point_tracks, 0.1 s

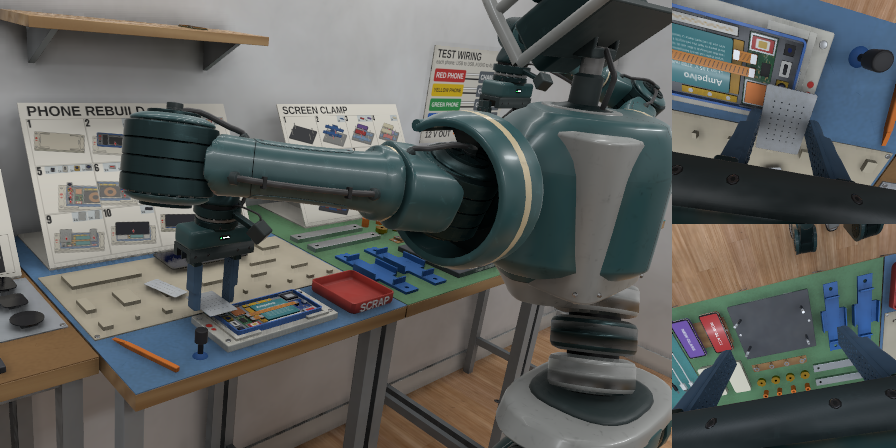R 319 -160 1215, -11 94 31, -73 13 -67, 110. L -191 113 941, -12 94 31, -73 12 -67, 48. Base. Camera 460, 11 -94 -31
0: (508.1, 81.1, 1.178)
1: (513.5, 141.2, 1.258)
2: (476.9, 143.9, 1.172)
10: (215.6, 222.7, 0.904)
11: (190.8, 300.9, 0.918)
12: (229.4, 291.9, 0.964)
base: (0.000, 0.000, 0.000)

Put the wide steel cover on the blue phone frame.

0: (508.0, 81.1, 1.178)
1: (513.5, 141.2, 1.258)
2: (476.9, 144.0, 1.172)
10: (238.4, 228.7, 0.897)
11: (214.2, 307.4, 0.912)
12: (250.5, 298.3, 0.956)
